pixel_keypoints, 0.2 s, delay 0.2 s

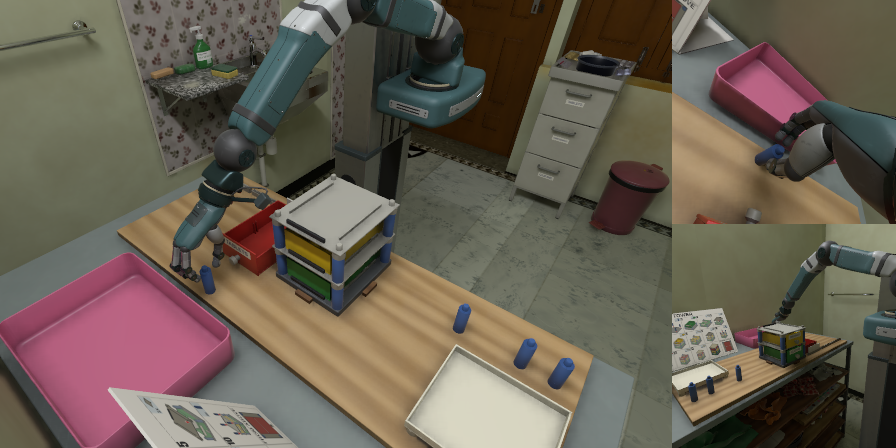R -255 85 785, -1 78 63, -72 43 -55, 31, tips 15 24 124, 24 70 125, 6 70 125. Base. Camera 1486, 2 -78 -63

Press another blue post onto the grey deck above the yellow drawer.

R357499507379562501361576511t501513498i500494499m500492499 B500500500
